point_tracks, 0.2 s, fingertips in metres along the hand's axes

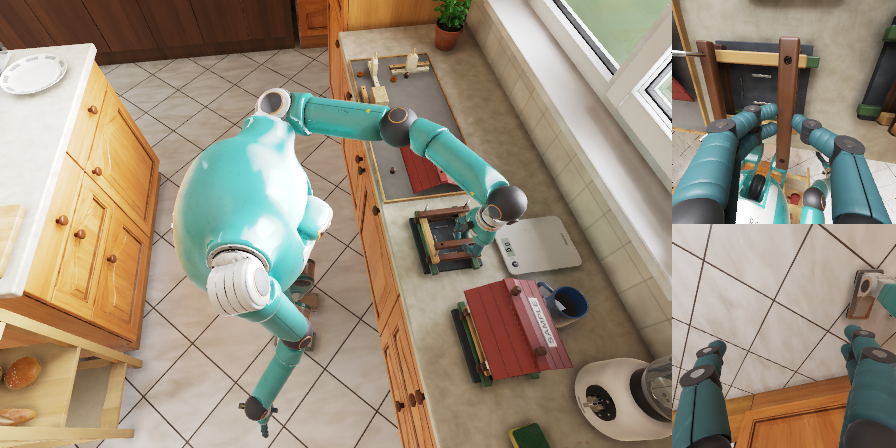R -238 671 1290, 1 50 87, 8 -86 50, 126, tips 0 -75 146, 12 74 147, -12 74 147. L 333 44 933, -3 36 93, 14 92 -35, 12, tips 0 16 145, 12 -14 146, -12 -14 146. Base. Camera 1866, 0 -50 -86
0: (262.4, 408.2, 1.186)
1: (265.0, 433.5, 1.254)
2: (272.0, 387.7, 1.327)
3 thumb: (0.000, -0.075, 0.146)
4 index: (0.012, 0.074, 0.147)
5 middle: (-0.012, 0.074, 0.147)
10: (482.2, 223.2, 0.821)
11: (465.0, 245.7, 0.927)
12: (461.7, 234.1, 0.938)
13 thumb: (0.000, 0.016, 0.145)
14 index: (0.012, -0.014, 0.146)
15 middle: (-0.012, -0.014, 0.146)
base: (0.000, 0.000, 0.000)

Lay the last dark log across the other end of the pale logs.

0: (262.4, 408.3, 1.186)
1: (265.0, 433.5, 1.254)
2: (271.9, 387.7, 1.327)
10: (480.2, 226.1, 0.833)
11: (462.7, 246.1, 0.941)
12: (460.6, 238.7, 0.948)
13 thumb: (0.000, -0.009, 0.132)
14 index: (0.012, 0.006, 0.138)
15 middle: (-0.012, 0.005, 0.137)
